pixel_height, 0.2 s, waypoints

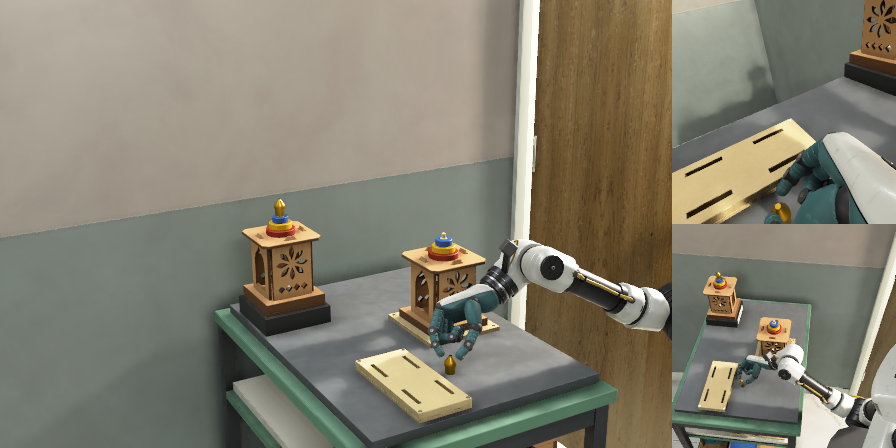R 182 690 1401, -22 70 -68, -95 0 31, 8, tips 16 30 122, 17 63 123, 7 44 73, -10 40 65, -21 39 58. Base. Camera 748, -1 31 95, 100 2 0

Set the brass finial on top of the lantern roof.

R450357045500500500513t499491502i499509502m500500501r500500501l500500501 B500500500
